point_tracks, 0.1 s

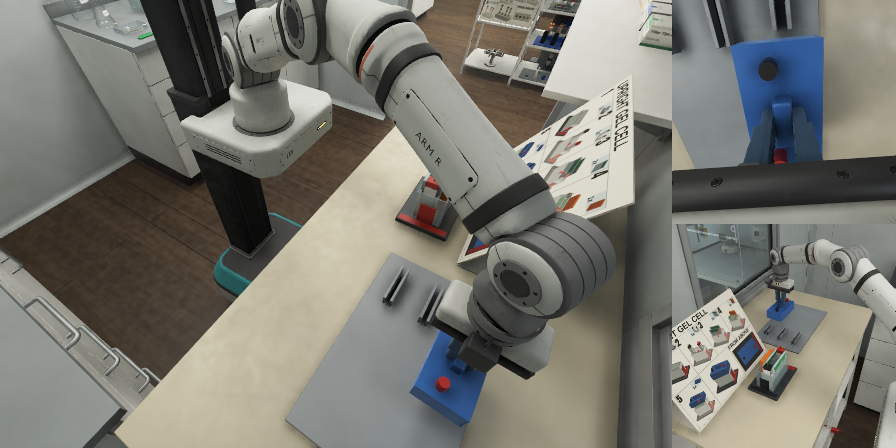R 172 179 428, 0 66 76, 83 43 -37, 15. Base. Camera 550, 0 -65 -76
0: (496.1, 316.6, 0.337)
1: (449.2, 347.3, 0.434)
2: (474.6, 362.4, 0.421)
base: (0.000, 0.000, 0.000)

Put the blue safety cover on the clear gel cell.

0: (498.7, 267.9, 0.347)
1: (455.2, 310.2, 0.442)
2: (474.0, 320.4, 0.433)
